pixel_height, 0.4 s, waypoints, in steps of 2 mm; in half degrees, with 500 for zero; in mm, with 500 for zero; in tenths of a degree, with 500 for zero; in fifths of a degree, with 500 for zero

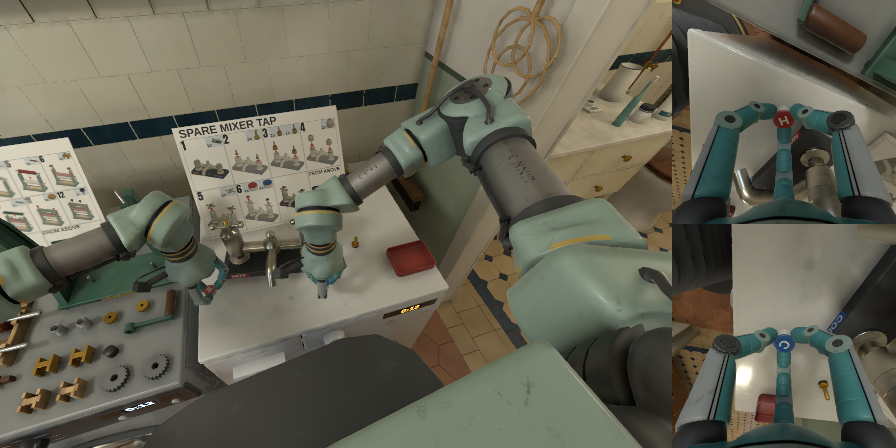R -27 584 327, 1 100 0, 0 0 100, 18, tips 0 -17 146, 15 9 146, -15 8 146. L -288 583 310, 0 100 -1, -94 0 34, 18, tips 0 16 146, 15 -9 146, -15 -8 146. Base. Head -22 49. Camera 1483, 0 75 66, 100 0 0

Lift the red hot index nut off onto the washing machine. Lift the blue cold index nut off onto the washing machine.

R324289432500502500485t500517491i481487487m521489488 L213295433500508500485t500483491i480513487m520512487 B500500500 E500500
